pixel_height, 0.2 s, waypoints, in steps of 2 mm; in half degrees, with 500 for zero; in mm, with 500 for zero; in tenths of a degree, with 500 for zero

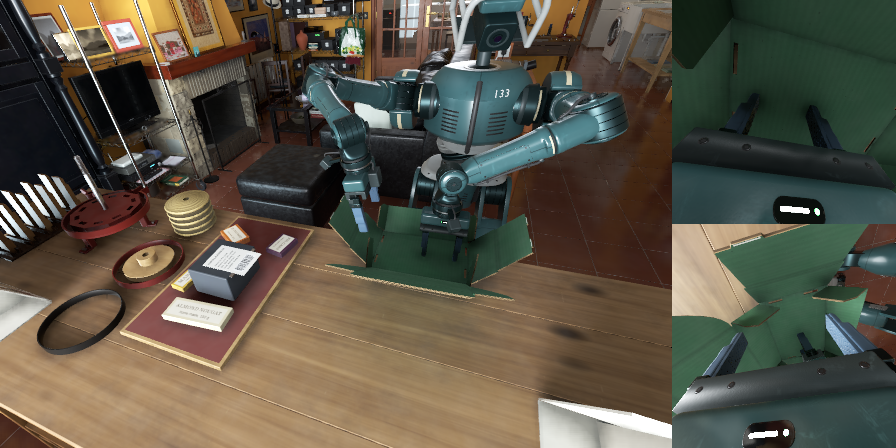R 52 456 668, 20 98 1, 31 -7 95, 110. L 232 584 646, -4 99 -10, -95 0 32, 66. Base. Camera 1450, -4 59 81, 100 6 0

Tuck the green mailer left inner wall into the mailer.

R371222482512497498500 L438255426501501500501 B500500500
